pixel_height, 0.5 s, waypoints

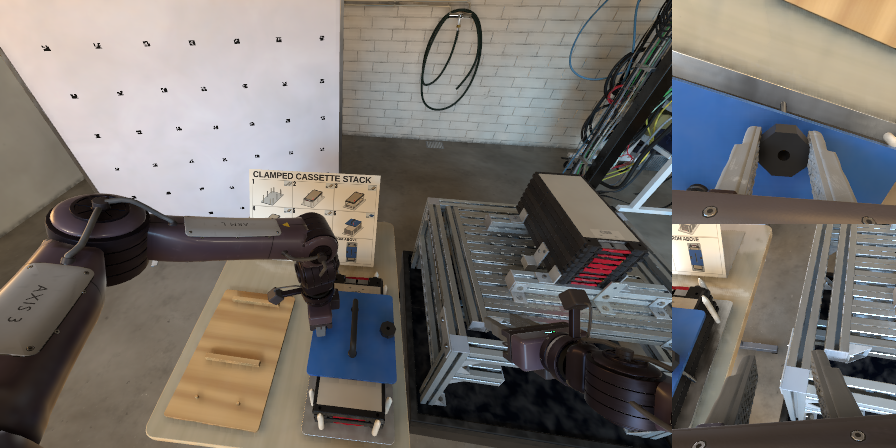R 316 504 279, -10 65 76, 99 0 13, 41. L -39 638 352, 0 100 0, -14 0 99, 34. Base. Camera 721, 0 67 74, 100 0 0

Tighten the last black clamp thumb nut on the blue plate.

R503321217 L319322082499628501466 B500500500
